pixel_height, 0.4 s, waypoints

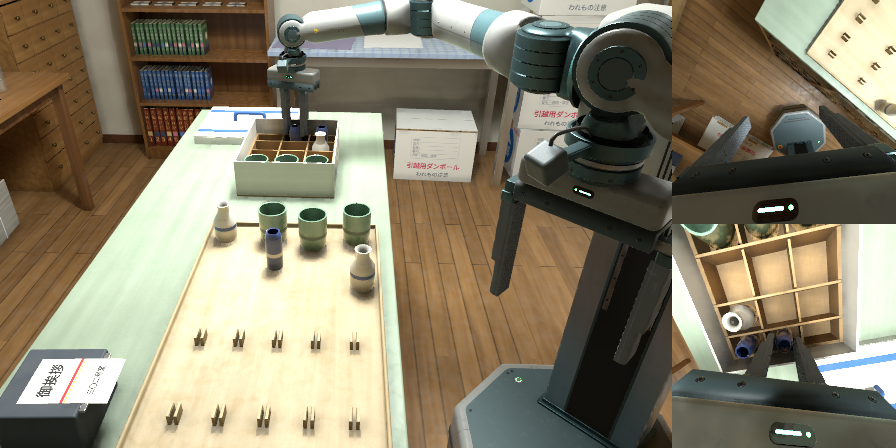R -107 559 1378, 0 100 0, -93 0 37, 36. L 233 375 430, 0 100 0, -68 0 73, 128. Base. Camera 632, 0 53 85, 100 0 0

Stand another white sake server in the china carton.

R294105140500500500500 L558312257500500500500 B500500500
